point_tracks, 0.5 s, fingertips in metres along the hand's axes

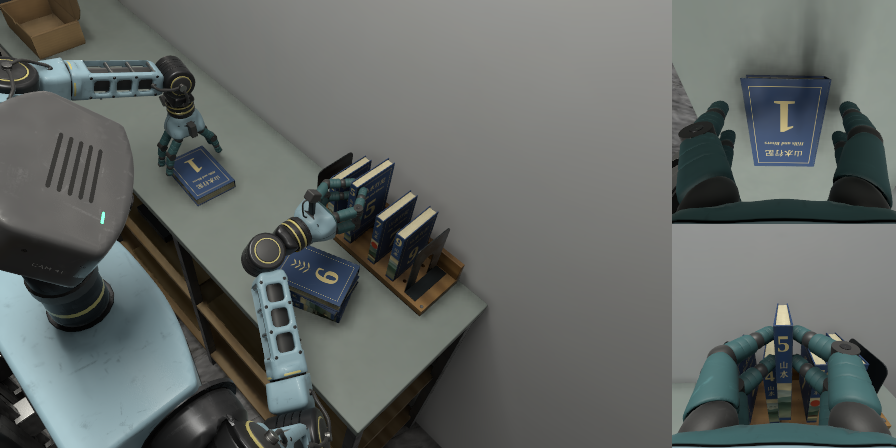R 37 -56 992, 74 -50 46, 67 61 -42, 12, tips 18 -15 130, 19 14 130, -19 14 131, -19 -15 130. L -349 -166 1243, -7 62 78, 76 -47 44, 112, tips 19 66 131, 19 -66 131, -19 -66 131, -19 66 131. Base. Camera 1748, 7 -62 -78
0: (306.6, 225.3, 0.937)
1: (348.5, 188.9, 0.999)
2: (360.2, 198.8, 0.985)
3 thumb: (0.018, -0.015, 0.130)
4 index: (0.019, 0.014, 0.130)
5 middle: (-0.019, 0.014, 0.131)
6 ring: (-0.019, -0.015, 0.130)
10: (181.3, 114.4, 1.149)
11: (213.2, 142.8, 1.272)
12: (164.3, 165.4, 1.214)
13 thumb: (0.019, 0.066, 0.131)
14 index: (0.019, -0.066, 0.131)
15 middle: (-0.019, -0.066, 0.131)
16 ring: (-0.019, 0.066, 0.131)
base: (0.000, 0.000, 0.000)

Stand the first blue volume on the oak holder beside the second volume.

0: (306.6, 246.3, 0.995)
1: (348.3, 212.5, 1.054)
2: (355.1, 218.5, 1.046)
3 thumb: (0.018, -0.003, 0.125)
4 index: (0.019, -0.007, 0.121)
5 middle: (-0.019, -0.008, 0.120)
6 ring: (-0.019, 0.006, 0.120)
10: (183.0, 125.3, 1.178)
11: (214.2, 151.8, 1.301)
12: (166.4, 174.3, 1.243)
15 middle: (-0.019, -0.065, 0.131)
